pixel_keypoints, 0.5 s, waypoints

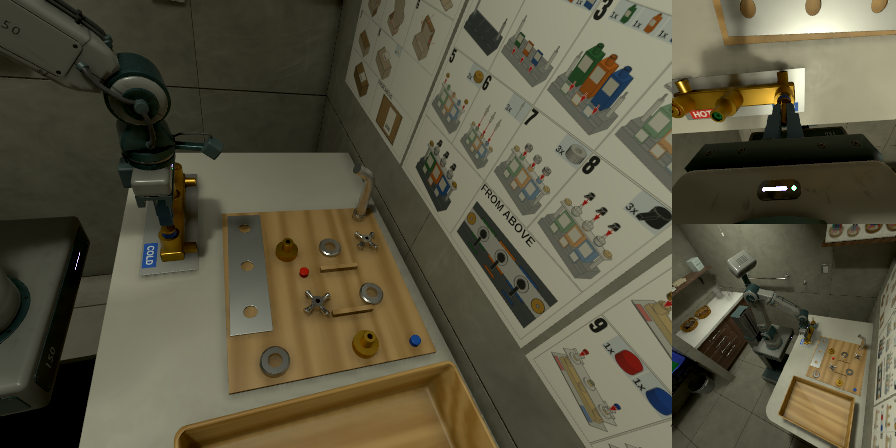R -294 -14 570, -19 69 70, 28 72 -64, 7. Base. Camera 1432, 19 -69 -70

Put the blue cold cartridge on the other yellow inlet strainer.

R318407510332485505331497513 B500500500
